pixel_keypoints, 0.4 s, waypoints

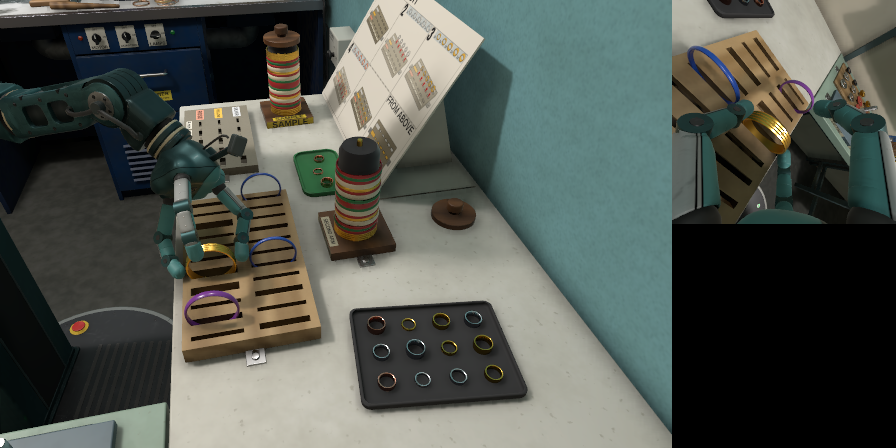R -171 42 636, 26 94 -23, -83 10 -55, 80, tips 0 -49 153, 41 24 153, -42 24 153. Base. Camera 1325, 1 -77 -64

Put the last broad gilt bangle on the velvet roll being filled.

R351421501404539499332554503t500505500i496498500m504497500
